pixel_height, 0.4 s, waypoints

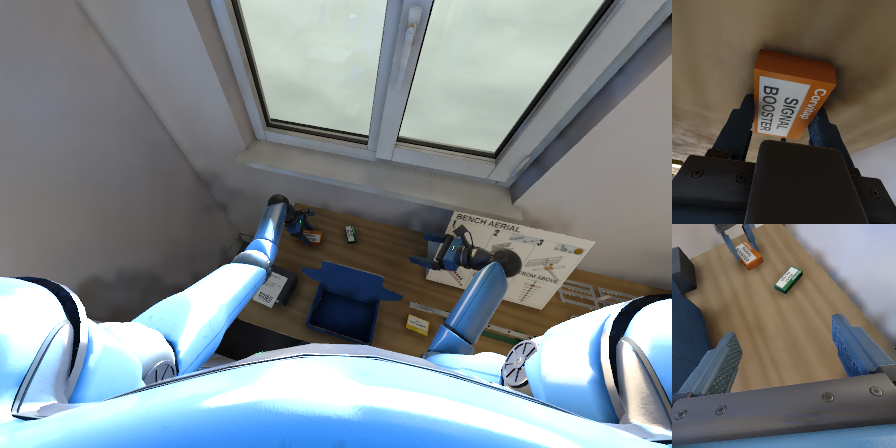R 280 660 341, -66 58 49, 60 0 80, 94. L -119 849 500, 42 91 -6, 14 0 99, 57. Base. Camera 874, 0 83 55, 100 0 0

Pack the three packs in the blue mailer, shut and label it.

R420247213 L307231059502498497490 B500500500
